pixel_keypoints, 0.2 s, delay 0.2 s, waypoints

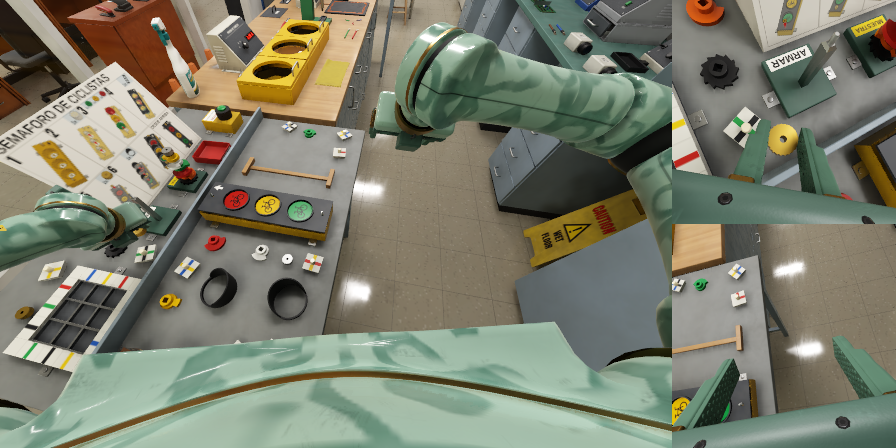R 123 -172 432, 8 -13 99, 99 16 -6, 90. L -495 12 553, -35 8 93, 76 -56 33, 27. Base. Camera 589, 0 -53 -85

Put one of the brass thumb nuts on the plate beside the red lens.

R581331499534359498591371500 L299482540329484527321490546 B500500500
